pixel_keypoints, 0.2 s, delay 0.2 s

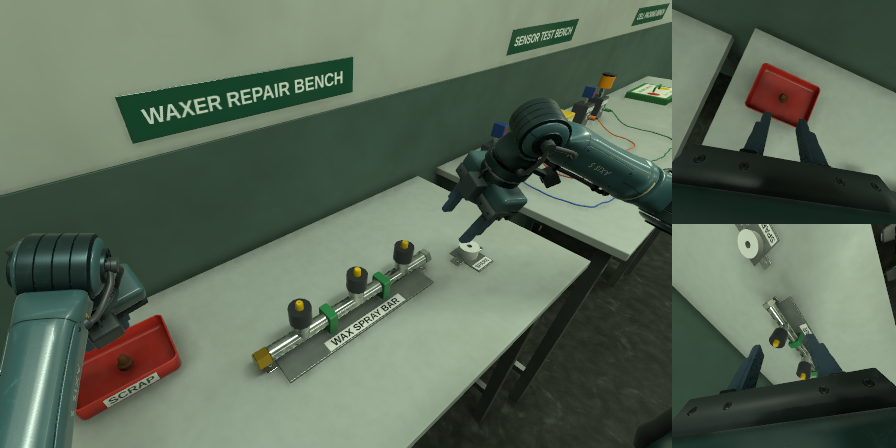R 222 -5 615, -24 59 77, 26 80 -54, 60. L -325 151 476, -34 53 77, 66 -44 60, 36. Base. Camera 1419, -1 -80 -60

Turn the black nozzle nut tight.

R661424498612468499632520499 L250613500 B500500500
